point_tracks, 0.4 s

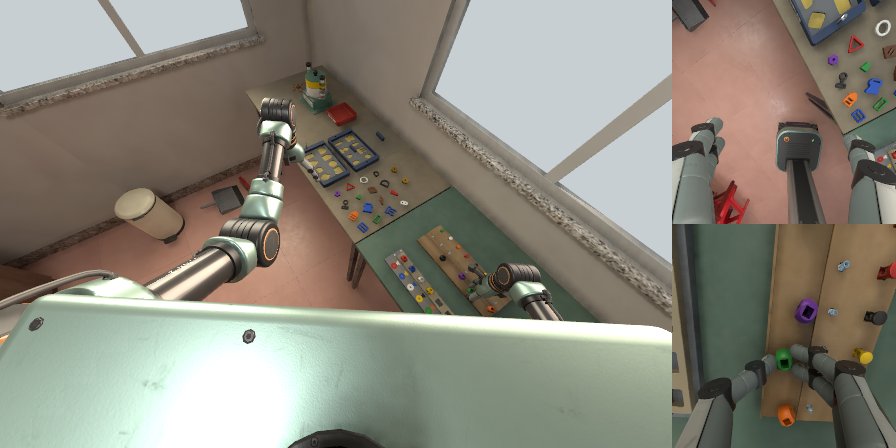R 488 240 802, 4 43 90, 74 -62 26, 14, tips 0 -16 145, 12 15 147, -12 15 146. L -137 -156 751, 0 47 88, 100 5 -2, 126, tips 0 75 145, 12 -74 147, -12 -74 147. Base. Camera 853, 0 -47 -88
0: (491.0, 283.8, 0.694)
1: (468.6, 293.4, 0.797)
2: (474.1, 286.9, 0.806)
3: (0.000, -0.016, 0.145)
4: (0.012, 0.015, 0.147)
5: (-0.012, 0.015, 0.146)
10: (287.3, 149.3, 0.645)
11: (315.8, 177.3, 0.749)
12: (272.5, 175.6, 0.753)
13: (0.000, 0.075, 0.145)
14: (0.012, -0.074, 0.147)
15: (-0.012, -0.074, 0.147)
base: (0.000, 0.000, 0.000)

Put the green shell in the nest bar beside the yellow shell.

0: (493.3, 283.0, 0.675)
1: (471.2, 291.6, 0.780)
2: (474.5, 287.7, 0.786)
3: (0.000, -0.010, 0.143)
4: (0.012, 0.010, 0.145)
5: (-0.012, 0.011, 0.145)
